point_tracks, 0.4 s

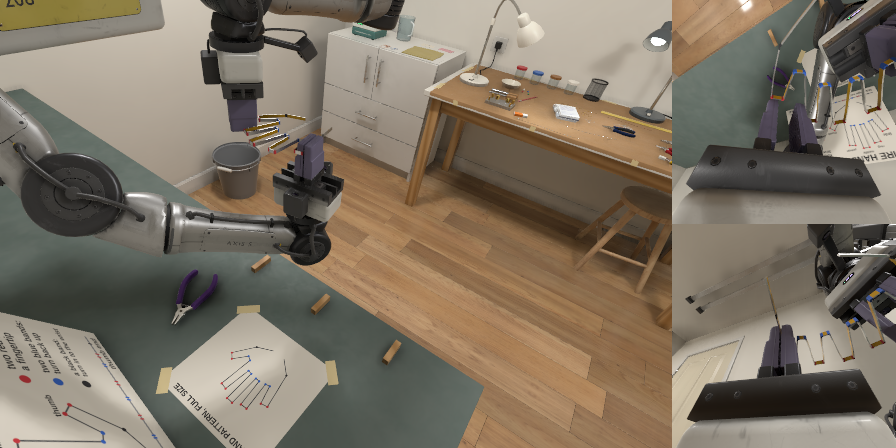R -36 -108 527, 9 -75 -65, -90 -35 28, 0. L -140 -159 562, -9 75 65, 28 65 -71, 18. Camera 632, 9 -76 -65
0: (305.8, 212.3, 0.605)
1: (315.8, 148.6, 0.525)
2: (303.1, 144.4, 0.530)
10: (235.4, 30.6, 0.484)
11: (243.1, 123.2, 0.549)
12: (240.4, 112.1, 0.575)

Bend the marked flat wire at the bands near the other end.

0: (305.8, 212.2, 0.605)
1: (315.5, 148.5, 0.525)
2: (303.1, 144.4, 0.530)
10: (234.8, 32.8, 0.476)
11: (243.2, 126.6, 0.541)
12: (239.0, 115.2, 0.567)
